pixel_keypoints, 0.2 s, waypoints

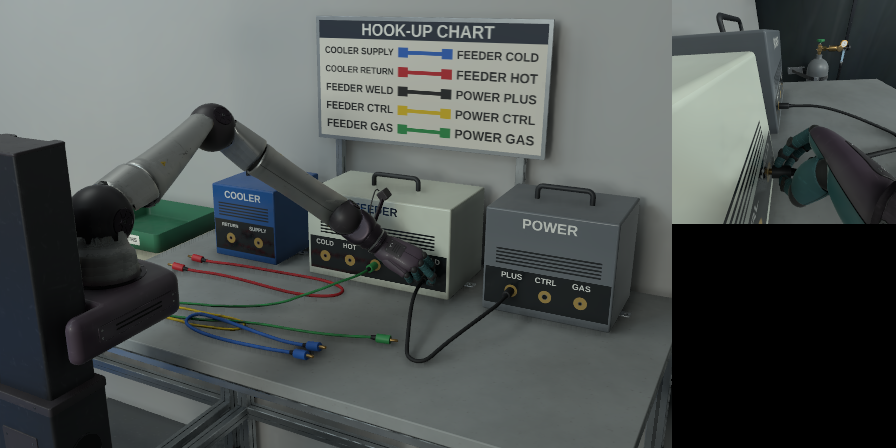R 203 117 1770, 46 59 66, 71 20 -68, 8, tips 6 37 122, 23 55 123, 4 64 126, -10 42 56, -21 42 51. Base. Camera 1547, -2 -95 -31

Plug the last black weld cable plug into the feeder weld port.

R569533495582574498590576501t500499500i500499500m500499500r500500500l500500500 B500500500
